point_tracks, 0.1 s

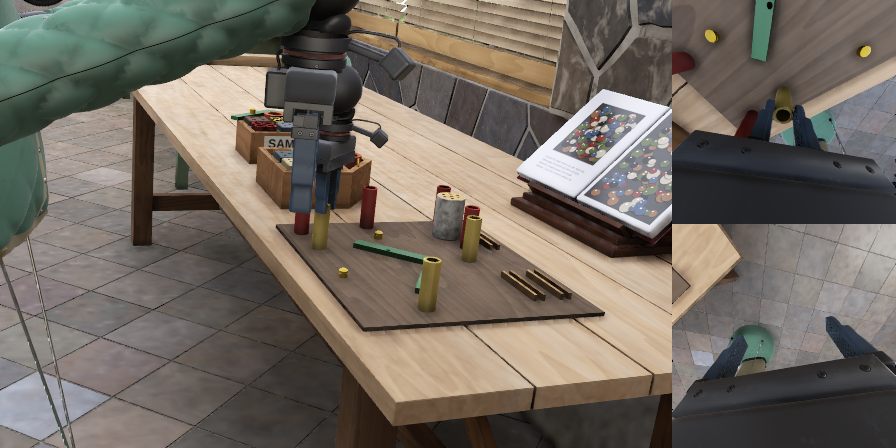R -33 -41 897, -9 95 30, -1 30 -95, 110. L -18 -35 1563, -9 95 30, -43 24 -87, 27. Camera 1310, 9 -95 -30
0: (312.6, 65.3, 0.861)
1: (305.6, 167.8, 0.959)
2: (299.6, 200.6, 0.835)
10: (331.0, 137.3, 1.527)
11: (319.0, 206.1, 1.543)
12: (330.7, 200.4, 1.583)

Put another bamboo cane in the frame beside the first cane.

0: (312.7, 65.3, 0.861)
1: (305.8, 167.9, 0.959)
2: (299.7, 200.6, 0.835)
10: (331.2, 131.9, 1.524)
11: (320.0, 200.6, 1.542)
12: (330.5, 195.6, 1.578)
